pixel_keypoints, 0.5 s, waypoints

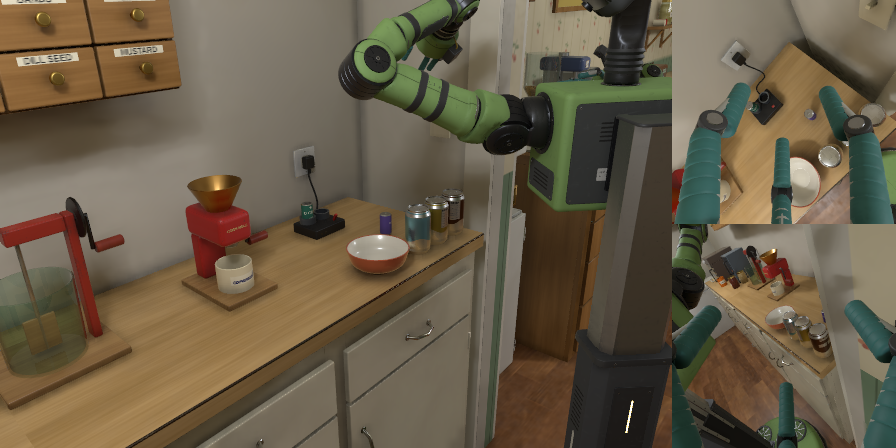R 612 -348 1401, -97 18 -14, -22 -54 81, 102. L 195 -379 1293, -25 32 91, 94 -16 31, 64. Camera 1511, -5 -93 -37

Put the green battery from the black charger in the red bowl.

R771292501744313501717290501 L563304599550348583524343571
